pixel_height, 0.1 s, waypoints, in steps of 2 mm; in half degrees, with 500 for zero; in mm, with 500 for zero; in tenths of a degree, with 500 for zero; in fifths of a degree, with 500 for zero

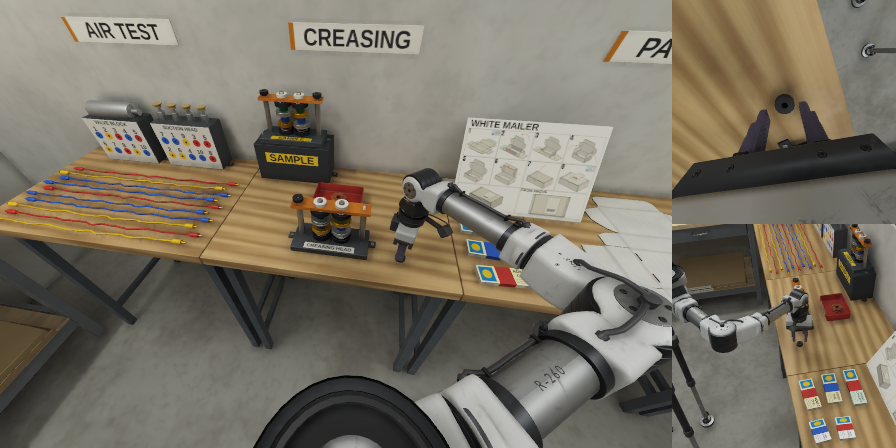R 186 564 460, -1 100 0, -41 0 -91, 42. Base. Head 8 45. Camera 1456, 0 71 71, 100 0 0

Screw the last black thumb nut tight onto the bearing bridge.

R400254436 B500500500 E505499
